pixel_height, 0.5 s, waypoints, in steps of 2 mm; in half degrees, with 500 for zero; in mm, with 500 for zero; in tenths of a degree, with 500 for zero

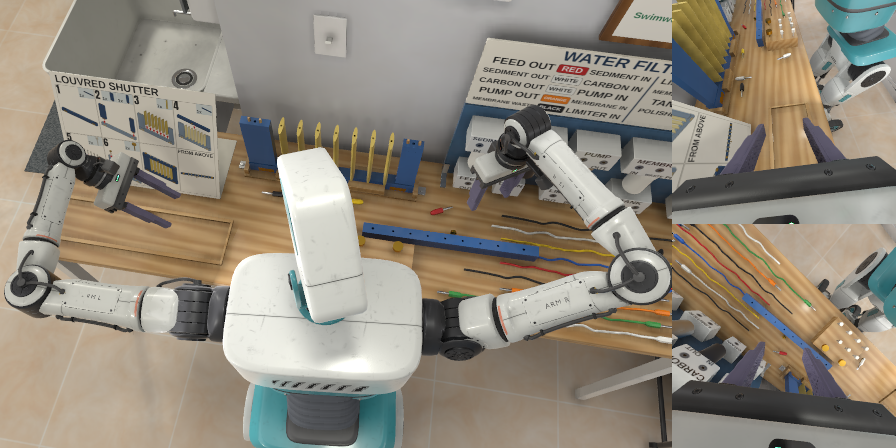R 333 1041 549, 0 100 0, -92 0 -39, 70. L -402 1194 594, 66 75 -10, -15 0 -99, 70. Base. Camera 2106, 0 91 42, 100 0 0

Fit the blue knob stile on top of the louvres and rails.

R511211517502514510500 L168208456 B500500500
